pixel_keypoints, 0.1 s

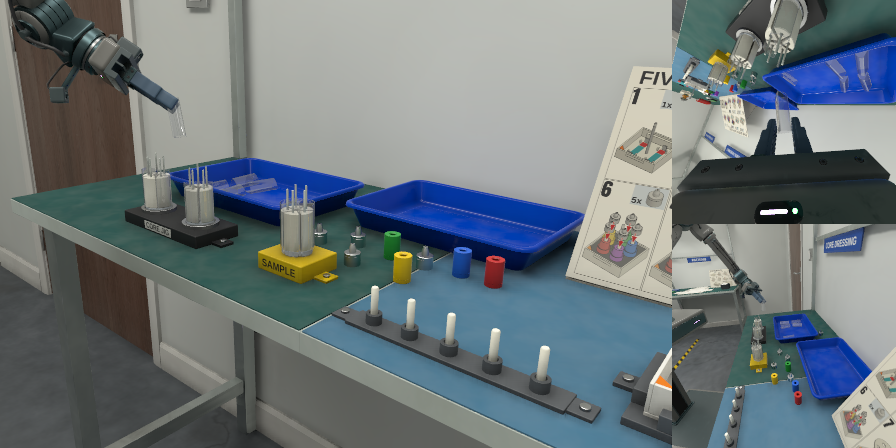R -268 -195 940, 82 54 16, -20 1 98, 21. Base. Camera 304, 2 -95 -31

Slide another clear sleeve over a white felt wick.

R263243498317320489326319484 B500500500
